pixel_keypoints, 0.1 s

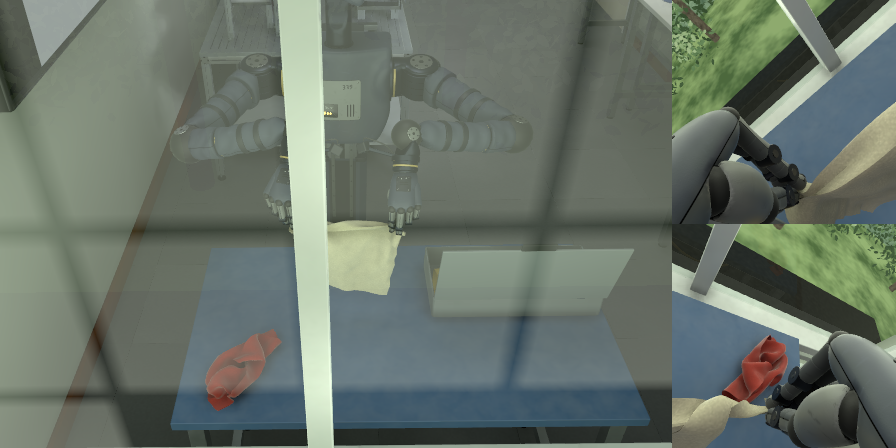R -107 -4 1600, 2 80 60, -35 57 -75, 0, tips 16 41 125, 21 51 126, 5 40 122, -10 43 56, -22 42 51. L 143 10 1610, 2 79 61, 10 -61 79, 0, tips 12 -40 125, 24 -46 124, 6 -51 126, -10 -43 56, -22 -41 51. Base. Camera 1272, -2 -80 -60

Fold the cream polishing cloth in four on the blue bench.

R451433500t503530486i498483493m499494496r500500500l501500501 L560443500559501500558509500t506469486i494512494m499514491r500500500l501501501 B500500500
